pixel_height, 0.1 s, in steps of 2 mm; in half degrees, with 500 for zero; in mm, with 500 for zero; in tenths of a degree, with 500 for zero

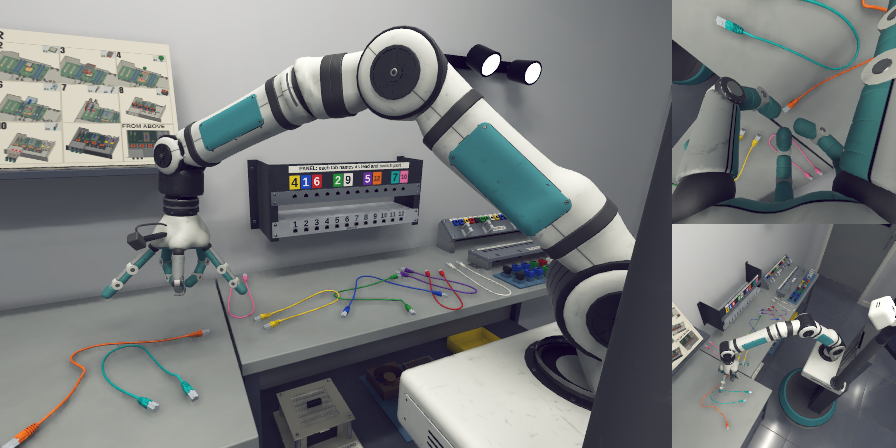R -288 309 611, -7 100 -7, -29 5 96, 22, tips 0 -19 133, 113 -36 129, 11 15 132, -11 16 133, -110 -36 132. Base. Camera 1308, 0 27 96, 100 -2 0

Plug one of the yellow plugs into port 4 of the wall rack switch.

R188287500502469497499t500500499i500500500m500500500r500500499l497499497 B500500500
